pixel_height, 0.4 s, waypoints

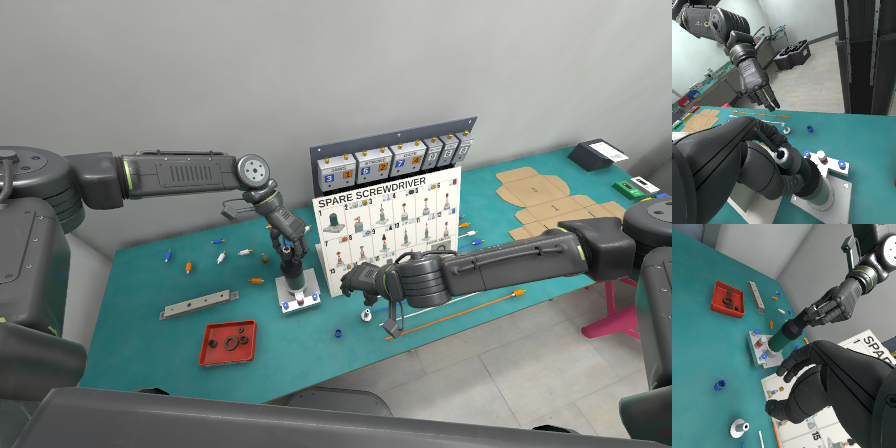R 49 535 212, 0 100 0, -83 0 56, 31, tips 13 18 105, 20 61 105, 5 61 105, -8 34 56, -18 33 50. L -114 507 308, -12 97 -19, -92 -3 39, 31, tips 14 -18 104, 20 -62 105, 5 -62 105, -8 -35 47, -18 -35 43. Base. Head 4 52. Camera 700, 0 79 61, 100 0 0

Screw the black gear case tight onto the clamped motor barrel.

R357296166500500500499t500500500i500500500m500500500r500500500l501500499 L288253193500605499485t497488497i499508499m500507498r500500500l500500500 B500500500 E500500
